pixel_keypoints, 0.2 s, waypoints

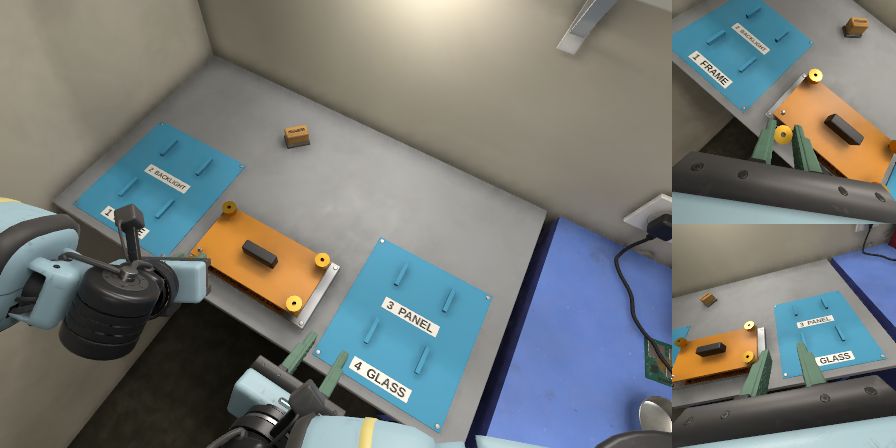R -15 164 478, 40 -35 85, 86 46 -21, 36. L -224 57 573, -2 -14 99, 100 3 2, 23. Base. Camera 624, 4 -46 -89

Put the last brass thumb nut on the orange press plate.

L321570522366540517346539518 B500500500
